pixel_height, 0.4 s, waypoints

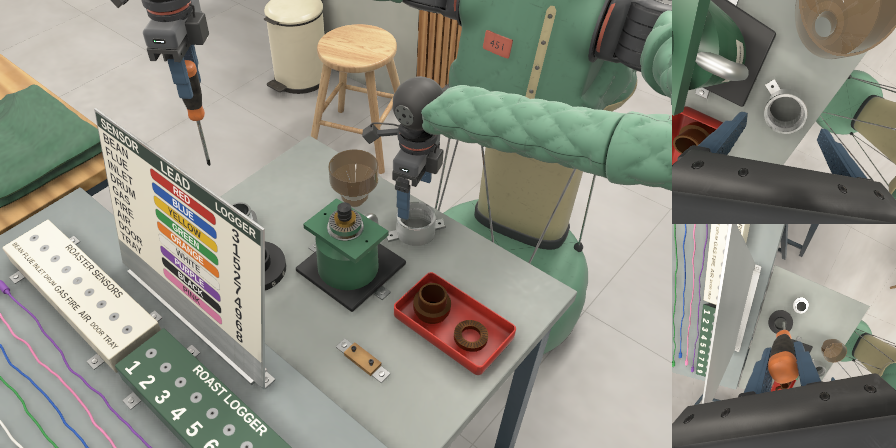R -260 586 867, 0 100 -1, 17 1 99, 29. L 102 883 908, 0 100 0, 46 0 89, 98. Camera 989, -4 72 69, 100 5 0

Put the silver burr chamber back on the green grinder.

R188082403500500500495 L416202081500480500500
